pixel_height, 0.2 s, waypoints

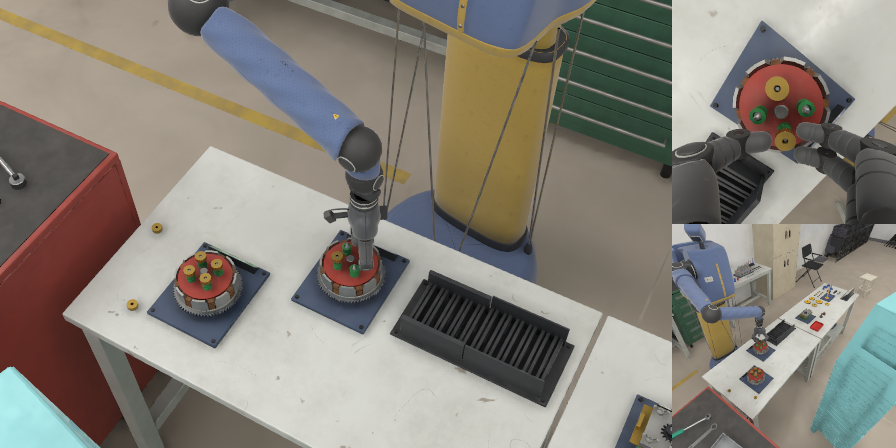R 15 1643 1205, -1 100 0, -6 0 100, 26, tips 0 -25 158, 15 23 160, -15 23 160. Base. Camera 1749, -2 79 62, 100 3 0

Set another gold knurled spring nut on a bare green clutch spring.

R363250109500500500499t500501500i500500500m500500500 B500500500
